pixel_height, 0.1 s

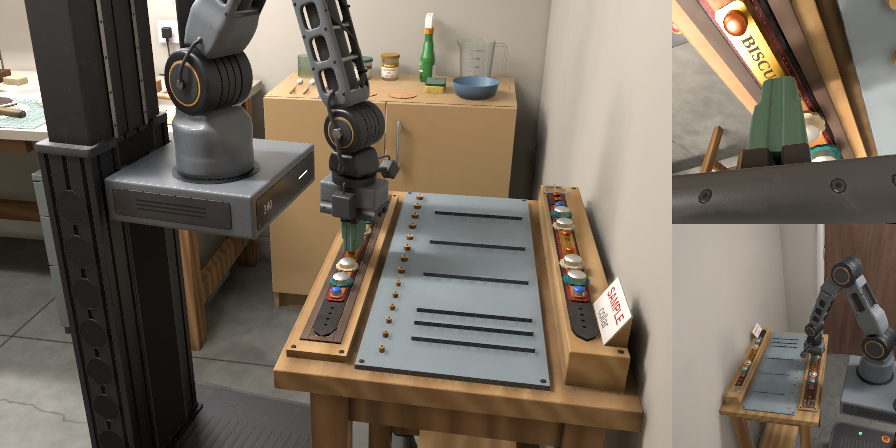R 25 489 1034, 0 100 0, 89 0 -45, 0. Base. Camera 528, 0 41 91, 100 1 0

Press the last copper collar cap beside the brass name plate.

R353241036500500500501 B500500500
